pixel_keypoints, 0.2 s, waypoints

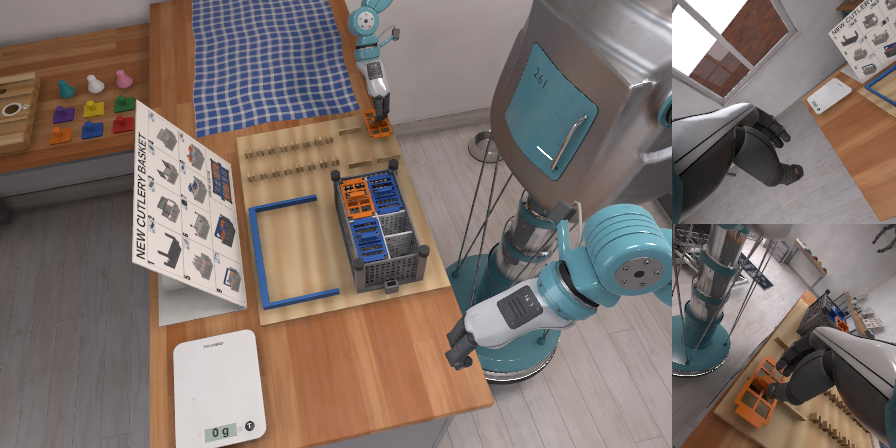R 111 -295 1344, 5 56 82, 21 80 -56, 22, tips 15 28 124, 21 65 125, 4 65 125. L 186 152 652, 5 56 83, 94 -30 15, 40, tips 15 -19 124, 21 -74 125, 4 -74 125. Base. Camera 1027, -5 -56 -83

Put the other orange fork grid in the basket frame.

R542277503539324503543340503t500500500i500500500m500500500 L666617499665667498626690499t500500500i500500500m500500500 B500500500
